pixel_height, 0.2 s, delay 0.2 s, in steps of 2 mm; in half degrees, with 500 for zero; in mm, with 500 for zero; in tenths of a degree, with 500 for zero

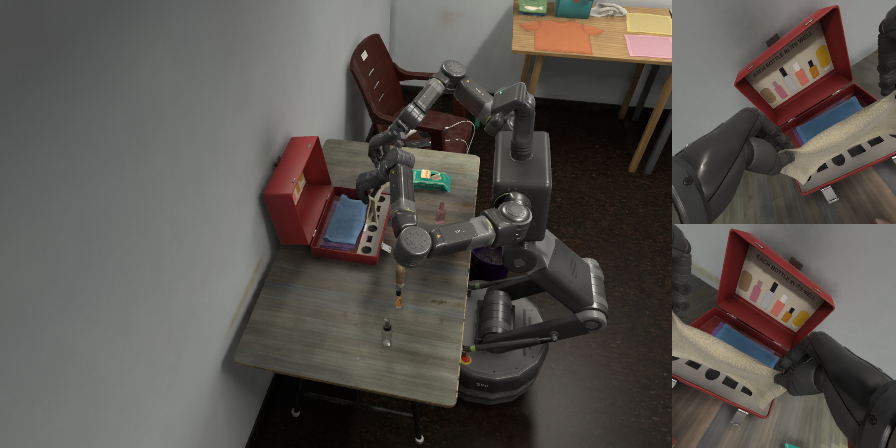R 108 1264 1573, -2 99 -11, -97 1 24, 0, tips 16 39 125, 22 54 127, 3 52 125, -13 47 122, -28 49 109. L 64 1262 1398, 3 100 9, 97 0 -23, 0, tips 15 -36 125, 22 -52 126, 3 -50 125, -13 -47 122, -28 -49 110. Base. Camera 2257, -3 71 71, 100 4 0

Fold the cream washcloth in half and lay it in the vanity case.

R378165490500500500500t506545473i495470485m501489494r500501500l500500500 L368197491500500500499t506455474i496527486m503511494r500500500 B500500500
